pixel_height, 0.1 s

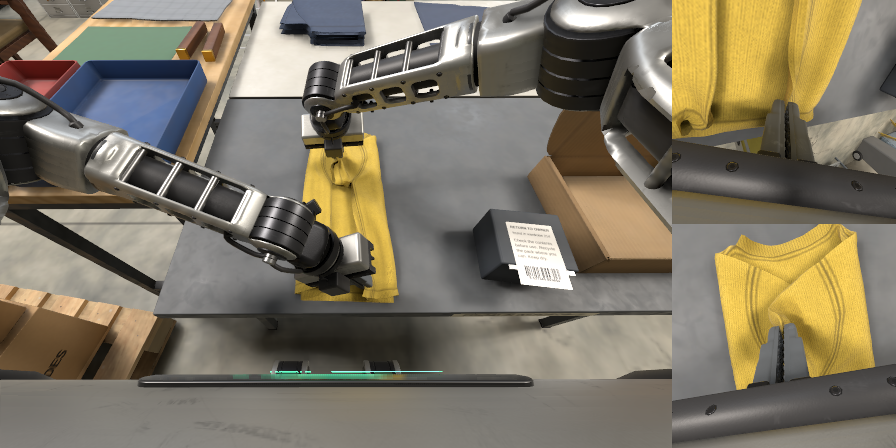R 2 413 445, 7 91 40, 100 -8 0, 4. L 48 442 159, 53 85 0, 85 -53 0, 2. Base. Head 0 58. Camera 468, 0 85 53, 100 0 0

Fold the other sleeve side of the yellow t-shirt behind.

R340147068500500500502 L362280026500500500498 B500500500 E500499
